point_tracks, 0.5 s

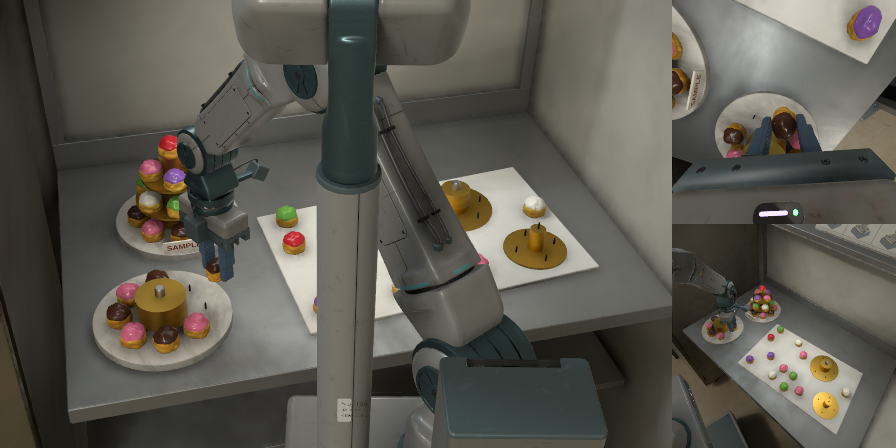R -184 66 1517, -1 79 61, 72 43 -55, 32. Camera 1068, 1 -79 -61
0: (211.5, 203.3, 1.444)
1: (206.1, 257.9, 1.531)
2: (227.7, 272.9, 1.503)

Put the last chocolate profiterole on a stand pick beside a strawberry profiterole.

0: (198.6, 206.2, 1.435)
1: (194.2, 261.0, 1.522)
2: (214.3, 275.8, 1.494)
